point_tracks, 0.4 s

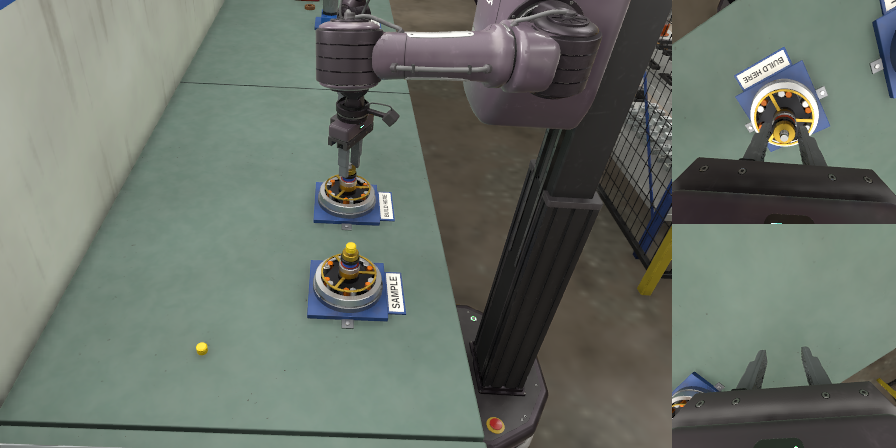R 32 -338 1450, -5 78 62, 60 -47 65, 47. L 30 -127 1212, -3 78 62, -54 51 -67, 38. Base. Camera 762, 5 -78 -62
0: (350.4, 51.4, 1.376)
1: (339.8, 99.7, 1.429)
2: (354.5, 91.5, 1.472)
10: (351.2, 116.6, 1.137)
11: (341.5, 171.4, 1.193)
12: (355.2, 159.8, 1.231)
base: (0.000, 0.000, 0.000)

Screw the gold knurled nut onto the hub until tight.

0: (350.4, 51.4, 1.376)
1: (339.7, 99.7, 1.429)
2: (354.5, 91.5, 1.472)
10: (351.1, 116.5, 1.137)
11: (343.0, 169.9, 1.197)
12: (353.7, 161.0, 1.227)
